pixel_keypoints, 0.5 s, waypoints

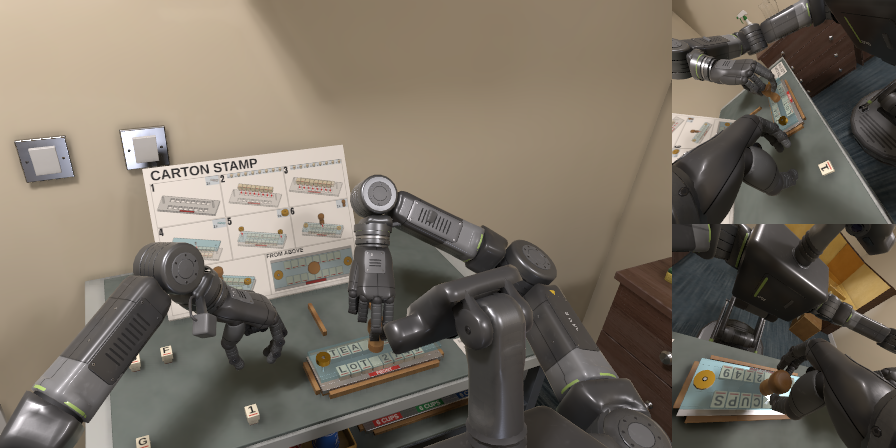R 73 175 919, -4 87 49, 1 49 -87, 36, tips 15 21 124, 24 72 125, 6 72 126, -10 40 66, -22 39 59. L -128 210 828, -4 85 52, -89 21 -40, 33, tips 15 -23 124, 24 -71 126, 7 -71 126, -10 -41 65, -21 -39 59. Base. Camera 723, 4 -85 -52

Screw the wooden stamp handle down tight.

R546563498536631501547664498t499500500i500499500r500500500l500500500 L416608500404704501433689499t500500500i500500500m500500500r500500500l500500500 B500500500
